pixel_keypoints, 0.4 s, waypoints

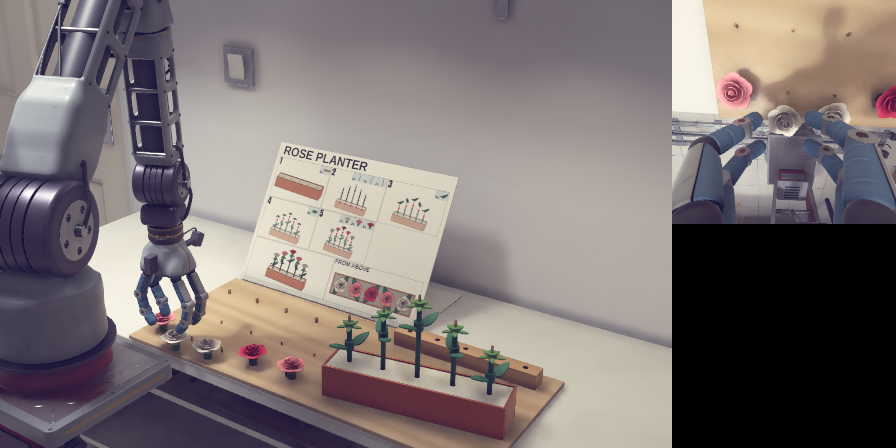R -287 164 1570, 1 93 37, 87 18 -46, 46, tips 19 -31 147, 18 31 146, -18 30 147, -18 -30 147. Base. Camera 802, 0 -93 -37

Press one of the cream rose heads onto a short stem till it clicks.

R333556503323641504354656502i500500500m500500500r500500500 B500500500
